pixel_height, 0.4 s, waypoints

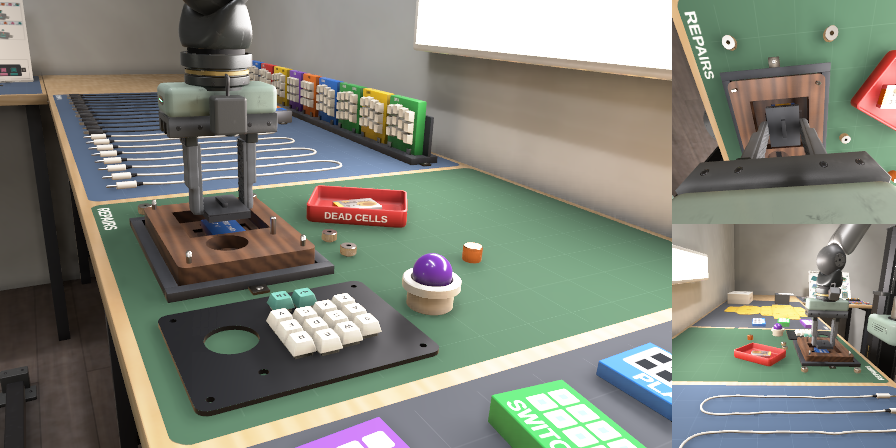R -116 190 601, 0 100 0, 89 0 45, 43. Base. Camera 235, 1 34 94, 100 -3 0

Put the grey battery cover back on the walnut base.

R223207036503500508490 B500500500
